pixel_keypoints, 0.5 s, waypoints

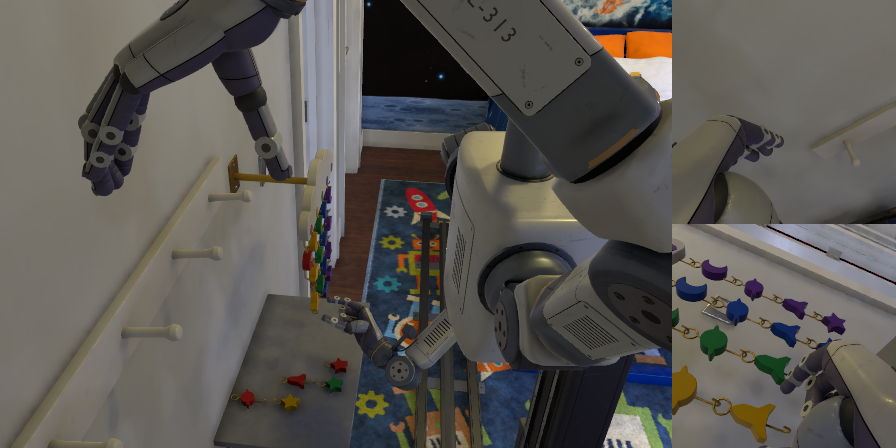R -13 200 1418, -94 -34 -3, 16 -49 86, 34, tips 15 13 125, 16 80 126, 7 44 68, -10 40 59, -22 40 54. L -100 -43 441, 0 84 53, 100 0 0, 96, tips 15 12 123, 21 -106 124, 4 -106 125, -13 -107 122, -28 -104 102. Base. Camera 1120, 0 -85 -53

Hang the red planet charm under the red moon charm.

R531680484478686505484662509t500498500i500503500m500500506r500500505l500499504 L338154499 B500500500
